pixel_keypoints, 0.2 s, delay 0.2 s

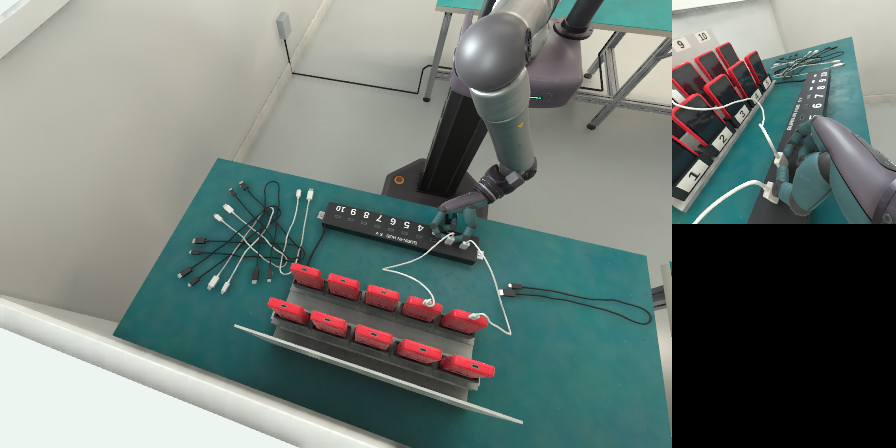R 277 45 758, -16 97 17, -96 -20 20, 4, tips 16 33 107, 18 59 108, 7 45 62, -10 44 55, -22 42 50. Base. Camera 754, -6 -45 -89

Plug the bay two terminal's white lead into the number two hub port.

R621455504615528505608526502t501519488i504482488m500500500r500500500l500500500 B500500500
